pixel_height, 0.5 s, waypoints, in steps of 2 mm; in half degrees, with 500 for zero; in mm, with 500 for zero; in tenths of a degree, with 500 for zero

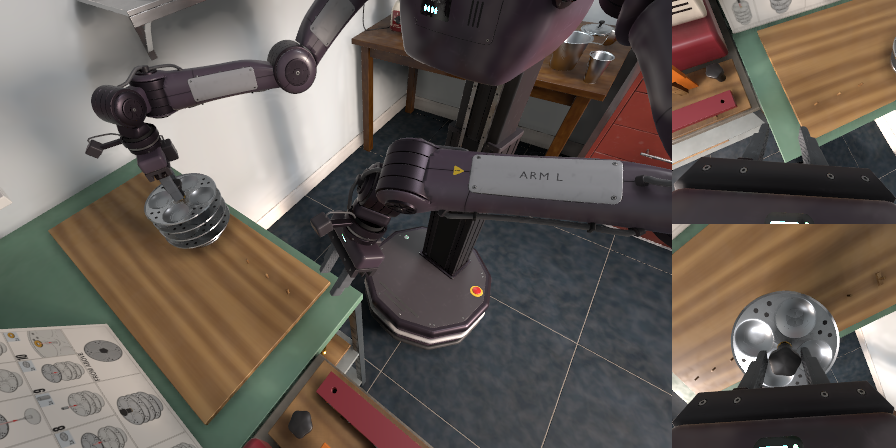R -421 483 534, 1 100 0, -45 0 89, 47. L -53 513 294, -46 86 -20, -39 0 92, 42. Base. Camera 1460, -7 77 63, 100 9 0

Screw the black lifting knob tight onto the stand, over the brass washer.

R174187489500500500482 B500500500
